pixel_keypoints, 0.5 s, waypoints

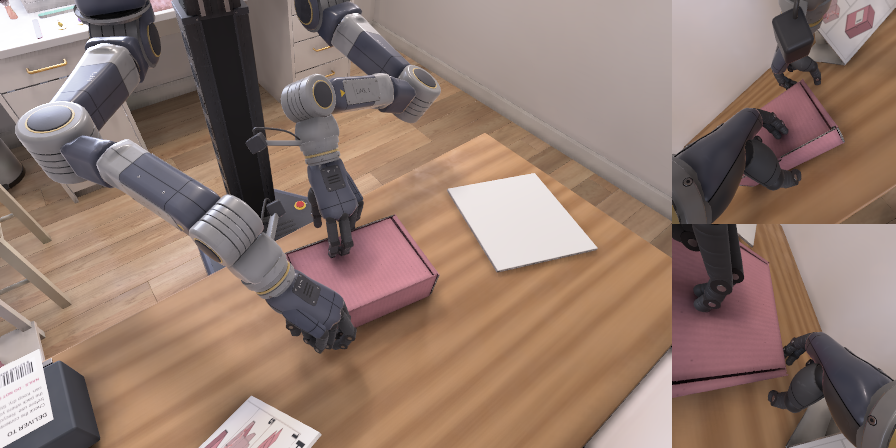R -31 173 610, -5 75 66, 98 17 -11, 50, tips 15 14 125, 24 79 126, 6 79 125, -10 41 66, -21 39 59. L -16 21 701, -5 68 73, -46 -66 59, 59, tips 15 -10 124, 23 -84 125, 6 -84 125, -10 -40 66, -22 -39 60. Base. Camera 639, 2 -63 -77

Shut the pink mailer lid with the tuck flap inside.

R472577451450647460491663457t500500500i500500500r500500499l500500499 L493420490483482487500522487t500500500i500500500m499502500r500500500l500500499 B500500500
